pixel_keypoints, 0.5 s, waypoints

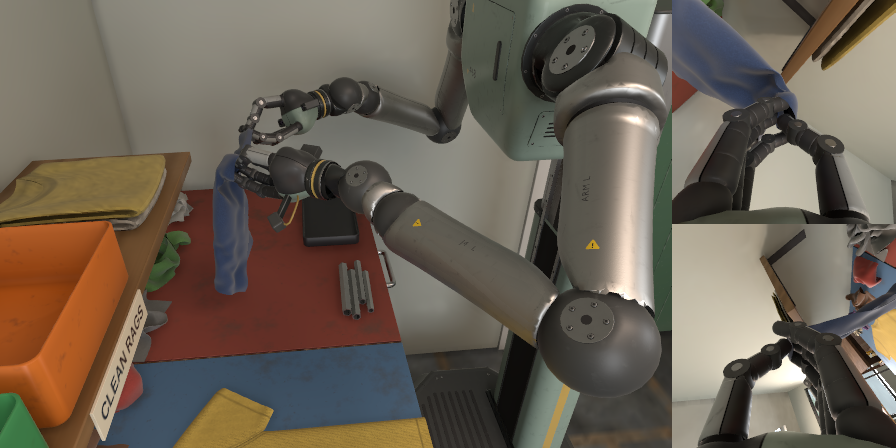R -167 -187 960, -79 39 -47, 35 92 17, 0, tips 0 0 141, 23 -3 143, 0 12 148, -23 12 150. L -156 -99 822, -85 -20 49, -35 -49 -80, 0, tips 0 1 143, 23 -2 146, 0 -14 149, -23 2 143. Base. Camera 1511, -3 -84 -54

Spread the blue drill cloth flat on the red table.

R464330495411348494415363494t500508496i500500500m500486494r500484493 L464423508403403507409414506t500490494i500505498m500517493r500500500 B500500500
